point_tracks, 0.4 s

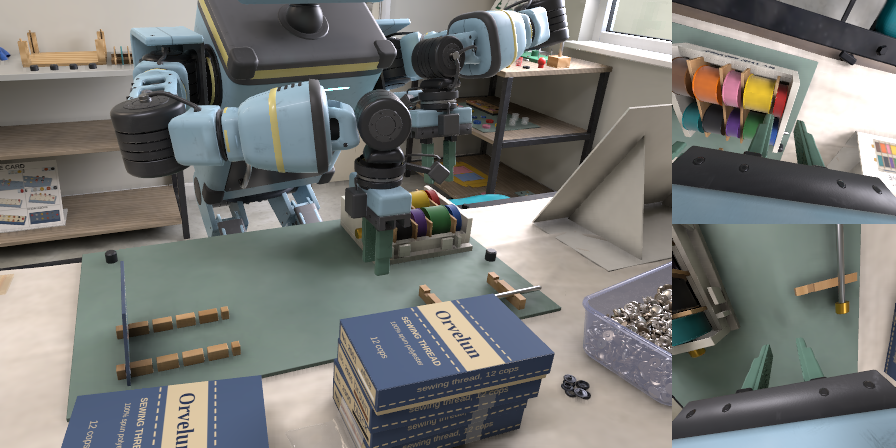R 59 53 800, -1 92 40, 34 38 -86, 34. L 189 -89 1001, 5 97 25, 93 -14 33, 30. Base. Camera 454, 2 -90 -44
0: (378.1, 181.7, 0.752)
1: (367.6, 251.1, 0.823)
2: (382.4, 267.1, 0.777)
10: (437.3, 108.3, 0.970)
11: (449.4, 173.3, 1.009)
12: (425.9, 176.2, 0.992)
base: (0.000, 0.000, 0.000)

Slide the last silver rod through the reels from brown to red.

0: (408.1, 201.3, 0.688)
1: (395.2, 276.7, 0.756)
2: (413.6, 294.5, 0.709)
10: (437.4, 108.5, 0.970)
11: (449.4, 173.5, 1.009)
12: (425.9, 176.4, 0.993)
